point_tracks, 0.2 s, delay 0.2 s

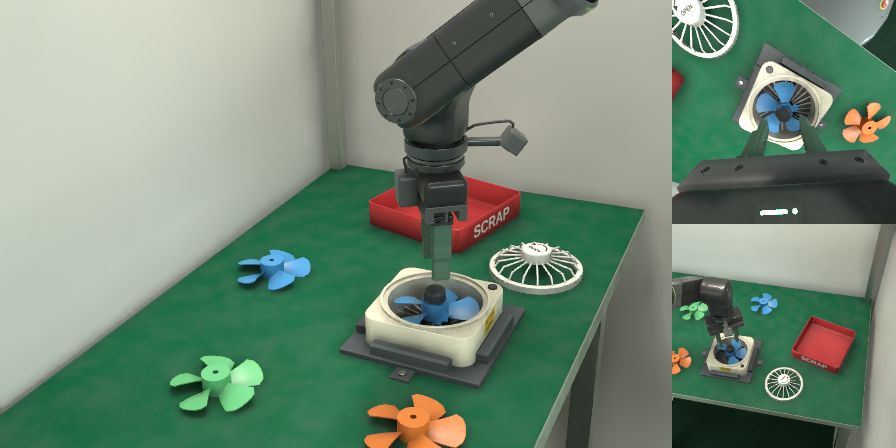R 118 41 1008, 5 90 44, 11 43 -90, 44. Camera 584, -5 -90 -43
0: (434.8, 163.4, 0.956)
1: (429.2, 245.5, 1.037)
2: (440.7, 270.7, 0.980)

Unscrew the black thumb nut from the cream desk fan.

0: (434.9, 183.9, 0.968)
1: (438.1, 263.7, 1.048)
2: (430.0, 289.5, 0.992)
